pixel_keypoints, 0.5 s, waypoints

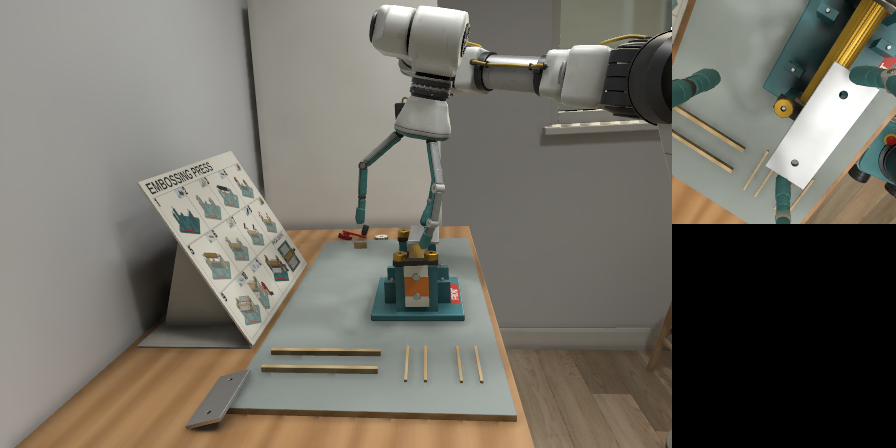R 107 3 916, -16 94 29, 97 19 -11, 126, tips 0 -68 200, 61 34 199, -62 35 199. Base. Camera 379, -6 -97 -23

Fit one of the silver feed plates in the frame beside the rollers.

R612437565558526564634548573t500500500i477497500m524496501 B500500500
